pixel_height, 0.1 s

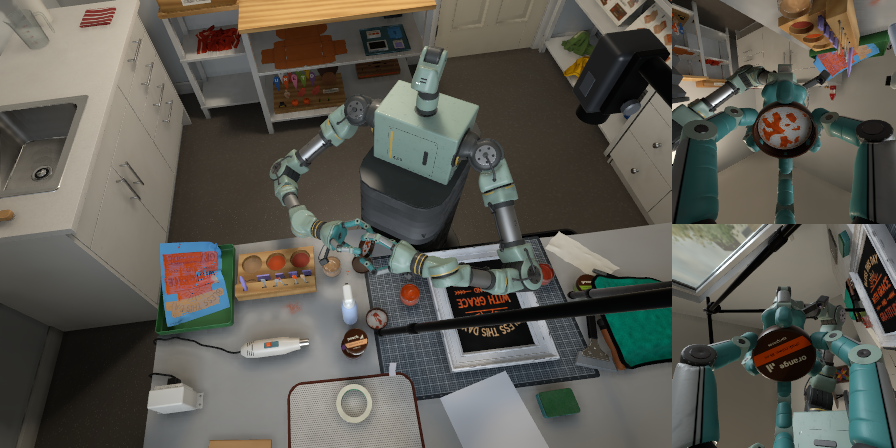R 16 1040 580, 83 -24 -50, 55 51 67, 65, tips 0 -41 146, 36 20 146, -34 20 146. L 27 1036 574, -83 24 50, -35 47 -81, 66, tips 0 43 145, 36 -20 145, -36 -18 145. Base. Camera 1280, -6 84 53, 100 7 0

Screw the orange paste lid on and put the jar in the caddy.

R364244239500500500485t500527491i467481485m532482486 L367245244500500500485t501482496i481516493m518509494 B500500500
